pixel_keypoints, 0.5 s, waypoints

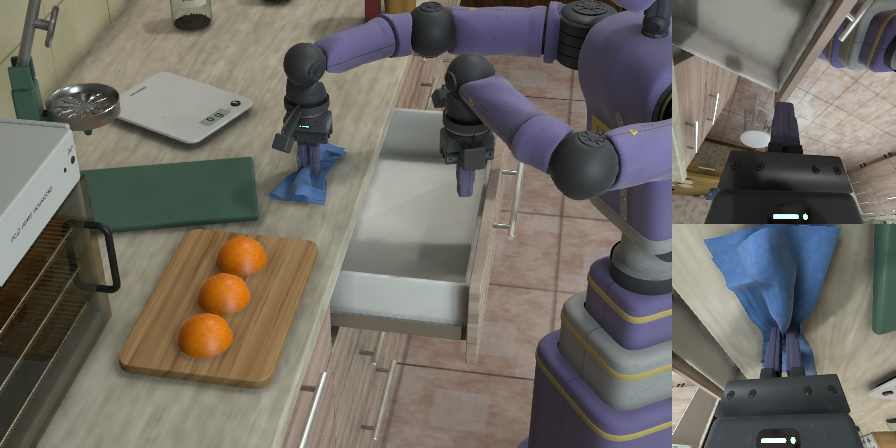R -41 -93 1775, 3 82 58, -97 -11 21, 5. L 185 -53 1607, 3 82 58, 99 -12 12, 0. Camera 1114, -3 -82 -57

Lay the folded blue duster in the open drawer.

R469284489482386490464384490 L631336499634442500620445500
